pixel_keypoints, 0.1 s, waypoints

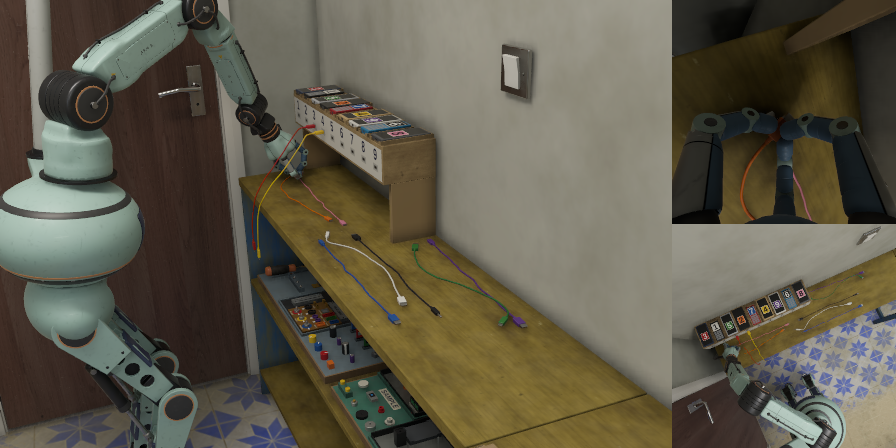R -105 -150 2225, 50 66 57, 80 -9 -59, 8, tips 0 -16 133, 4 2 131, -13 9 133. Base. Camera 1460, -5 -93 -37

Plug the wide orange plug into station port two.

R441378500459423501468420499t500499500i499499499m499501500 B500500500
